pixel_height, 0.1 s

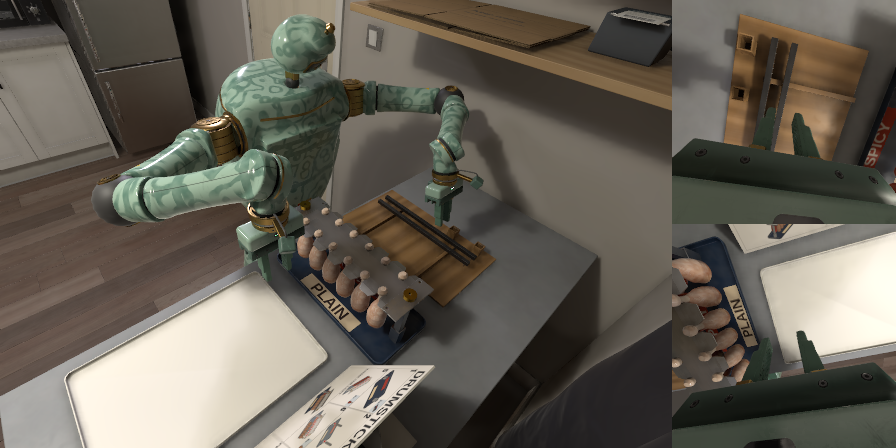R -86 521 424, 4 100 -6, -76 -1 -65, 36. L 345 635 721, 17 97 -20, -76 0 -65, 24. Base. Camera 754, 4 68 73, 100 -6 0

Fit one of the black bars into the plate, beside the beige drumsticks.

R247270239505500503500 L441218118500500500500 B500500500
